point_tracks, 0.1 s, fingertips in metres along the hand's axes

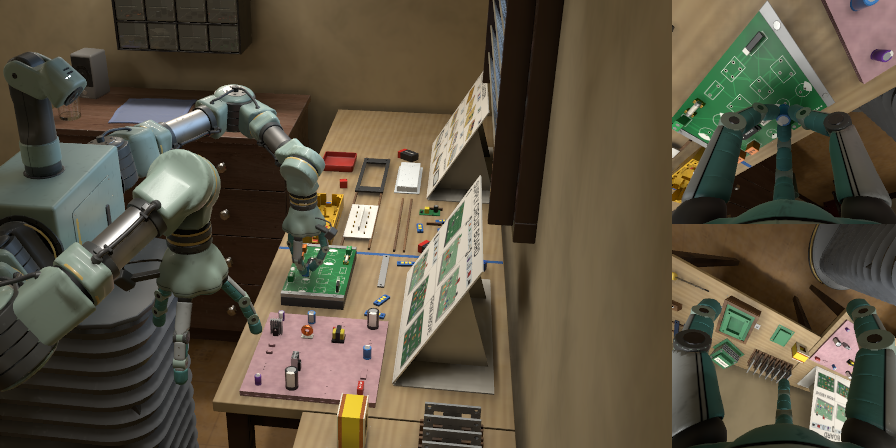R -191 159 1153, 0 89 46, 14 -45 88, 142, tips 0 -82 147, 71 41 147, -71 41 147. L -68 93 1848, 1 89 45, -31 43 -85, 12, tips 0 14 146, 13 -7 147, -12 -7 147. Base. Camera 984, 0 -89 -46
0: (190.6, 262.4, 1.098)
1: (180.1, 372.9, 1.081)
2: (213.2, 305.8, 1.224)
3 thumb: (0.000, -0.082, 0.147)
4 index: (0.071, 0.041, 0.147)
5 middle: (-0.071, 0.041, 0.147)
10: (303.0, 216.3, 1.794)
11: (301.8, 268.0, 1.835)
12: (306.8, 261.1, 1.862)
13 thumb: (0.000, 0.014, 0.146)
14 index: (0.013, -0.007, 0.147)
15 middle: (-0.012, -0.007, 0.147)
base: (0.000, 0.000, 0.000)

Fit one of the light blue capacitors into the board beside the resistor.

0: (191.2, 262.9, 1.098)
1: (180.5, 373.4, 1.081)
2: (213.6, 306.2, 1.224)
10: (303.3, 218.7, 1.800)
11: (302.8, 268.6, 1.846)
12: (305.9, 264.4, 1.863)
13 thumb: (0.000, 0.009, 0.144)
14 index: (0.005, -0.004, 0.144)
15 middle: (-0.005, -0.003, 0.143)
